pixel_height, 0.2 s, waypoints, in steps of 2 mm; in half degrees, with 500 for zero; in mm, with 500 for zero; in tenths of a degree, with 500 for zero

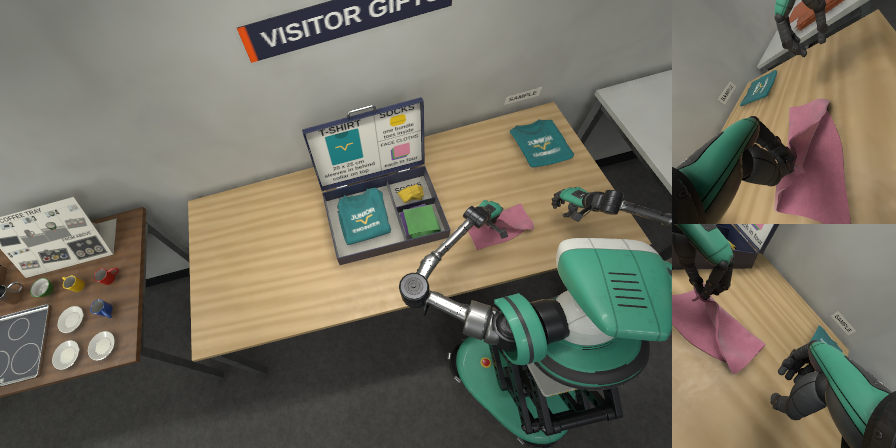R 621 1341 703, 0 100 1, -44 -1 90, 29, tips 15 25 124, 20 69 125, 4 69 125, -13 69 122, -28 71 109. L 382 1388 701, 6 100 6, -71 9 -69, 0, tips 14 -38 125, 21 -49 125, 5 -50 126, -13 -47 122, -28 -49 109. Base. Camera 2270, -14 87 47, 99 16 0

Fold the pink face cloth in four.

R560209464500500500499t500500500i500501501m500500500r500501500l500500500 L490219443t505467484i498518492m500510495r500499500l500500500
